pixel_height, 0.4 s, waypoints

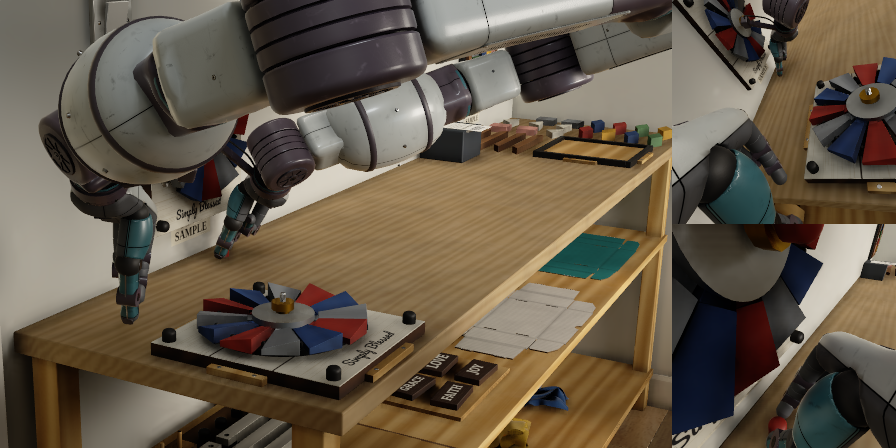R -167 510 1719, -46 88 13, 24 -2 97, 7, tips 23 37 154, 24 74 155, 9 54 86. L -234 435 1232, 0 100 1, 5 1 -100, 23, tips 21 -27 153, 22 -88 154, 9 -55 92. Base. Camera 531, 1 27 96, 100 -2 0

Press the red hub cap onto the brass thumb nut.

R225241022501500500502t500499500i500502500m500500501 L132296096500500500499t500499500i500500500m500500499 B500500500
